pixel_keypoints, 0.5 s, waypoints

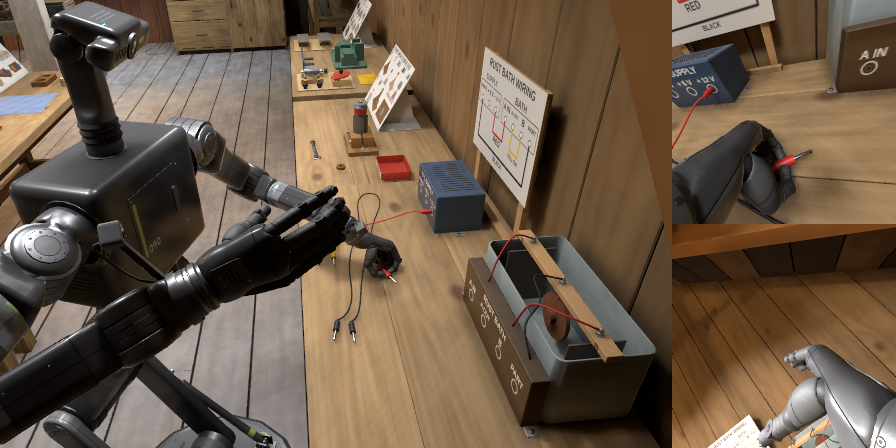R -50 -23 617, 49 -56 67, 75 -12 -65, 96, tips 15 -12 123, 21 106 124, 4 106 125, -13 107 122, -28 104 102. L 132 138 1323, 22 95 21, -87 29 -41, 1, tips 18 -35 106, 19 -57 107, 7 -44 67, -10 -40 59, -21 -39 54. Base. Camera 840, -3 -84 -55

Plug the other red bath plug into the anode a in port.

R398562500427480500494460500 L546492462555562459559559458t500493496i502509495m500499495r500499496l500498497 B500500500
